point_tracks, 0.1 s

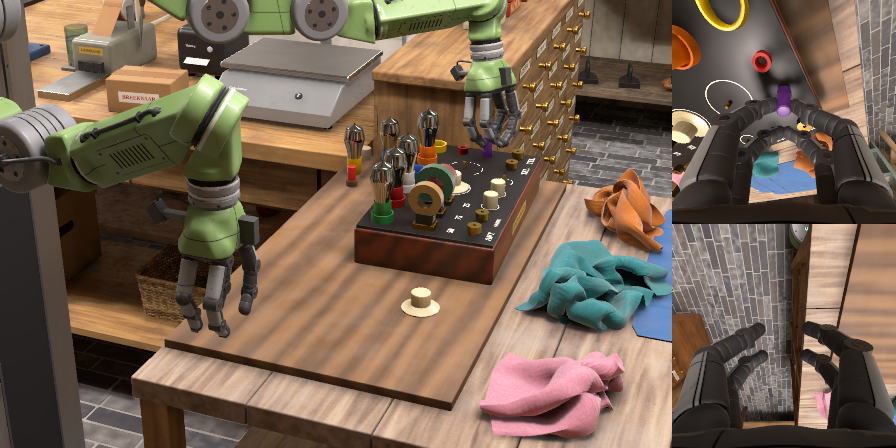R -140 108 1297, 0 90 43, 37 -40 84, 40, tips 18 -28 146, 18 28 146, -18 28 146, -18 -28 146. L 292 -154 1956, 13 96 26, 78 -26 57, 9, tips 18 12 145, 18 -13 146, -18 -4 145, -18 5 145. Base. Camera 821, 0 -90 -43
0: (214.7, 222.5, 1.246)
1: (208.1, 323.5, 1.272)
2: (230.7, 300.5, 1.322)
3: (0.018, -0.028, 0.146)
4: (0.018, 0.028, 0.146)
5: (-0.018, 0.028, 0.146)
6: (-0.018, -0.028, 0.146)
10: (488.0, 73.7, 1.924)
11: (499.7, 137.0, 1.964)
12: (488.6, 140.5, 1.948)
13: (0.018, 0.012, 0.145)
14: (0.018, -0.013, 0.146)
15: (-0.018, -0.004, 0.145)
16: (-0.018, 0.005, 0.145)
base: (0.000, 0.000, 0.000)

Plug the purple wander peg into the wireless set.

0: (214.6, 222.7, 1.246)
1: (207.8, 323.8, 1.272)
2: (230.6, 300.7, 1.322)
4: (0.018, 0.028, 0.147)
5: (-0.018, 0.028, 0.147)
6: (-0.018, -0.028, 0.147)
10: (488.3, 72.7, 1.923)
11: (500.1, 136.0, 1.964)
12: (488.6, 139.6, 1.947)
13: (0.018, 0.013, 0.145)
14: (0.018, -0.014, 0.146)
15: (-0.018, -0.005, 0.145)
16: (-0.018, 0.006, 0.145)
